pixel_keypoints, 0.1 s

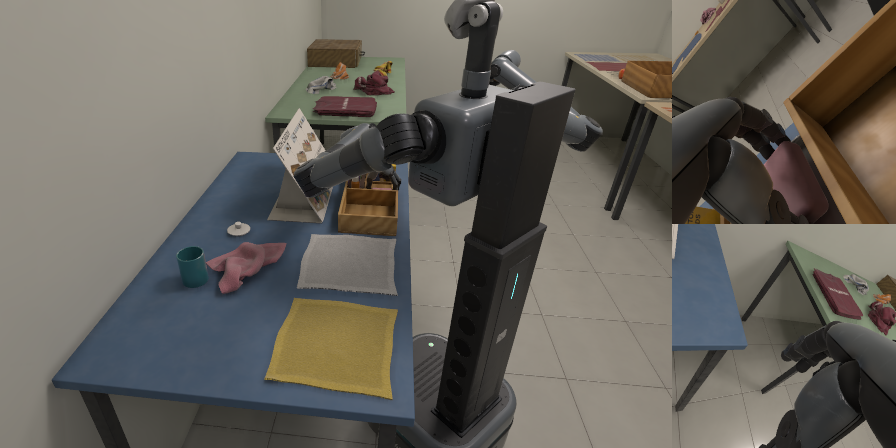R 510 -425 1694, 0 85 52, -63 -40 66, 96, tips 17 -13 122, 29 106 123, 6 107 125, -18 107 121. L 168 -122 1623, 4 79 61, -99 -4 12, 72, tips 16 -1 124, 27 -89 124, 6 -89 124, -14 -43 56. Base. Camera 789, -1 -85 -52

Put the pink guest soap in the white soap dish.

R637283500t500500500 L546407501530449501558451501t500501500i500496500m500497500r500500500 B500500500
